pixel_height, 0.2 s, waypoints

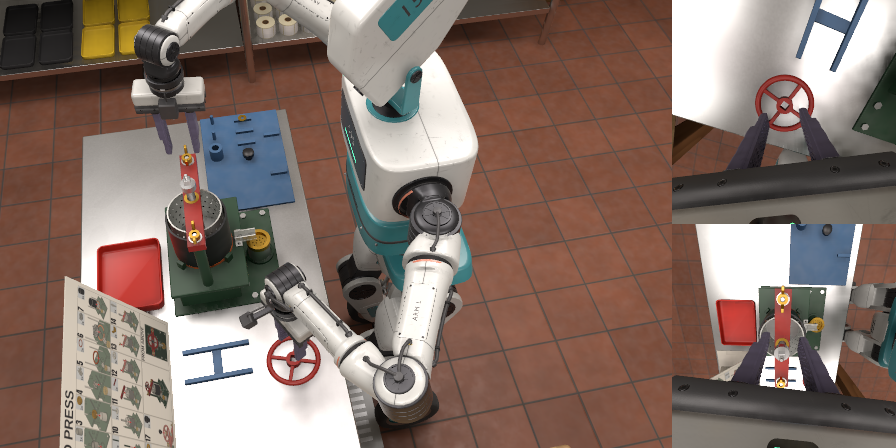R -300 1039 920, 0 100 0, 100 0 8, 44. L -77 1325 614, 1 100 0, -63 0 77, 48. Base. Camera 1409, 1 82 57, 100 -1 0

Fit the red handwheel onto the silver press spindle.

R183136348500500500500 L291348056500501501500
